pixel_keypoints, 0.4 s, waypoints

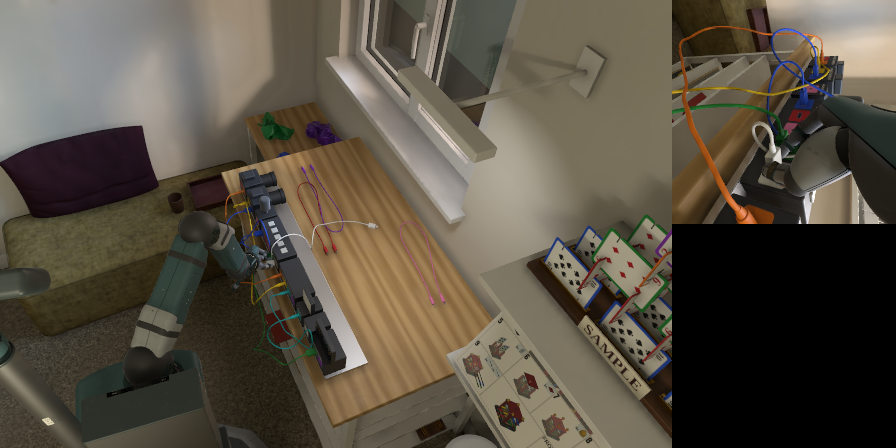R -235 137 1878, 59 33 73, -36 -70 61, 4, tips 19 35 123, 15 63 125, 7 45 63. Base. Camera 2351, 4 -66 -75

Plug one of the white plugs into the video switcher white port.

R411540502435558503434553500t502536480i508462479m500500500 B500500500
